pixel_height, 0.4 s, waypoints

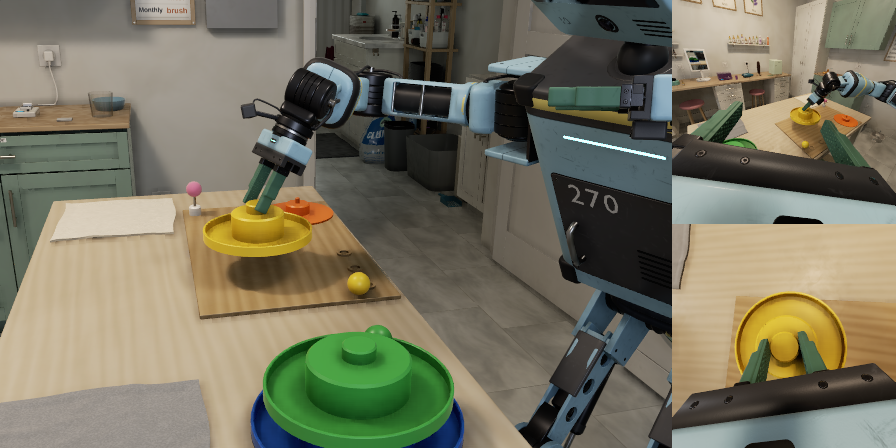R -131 357 1116, -44 86 -27, -52 0 85, 39. L 270 124 804, -93 7 37, 37 19 91, 110. Base. Camera 493, 1 33 94, 100 -2 0

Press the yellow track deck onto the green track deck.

R279213162500472500486 L562099369
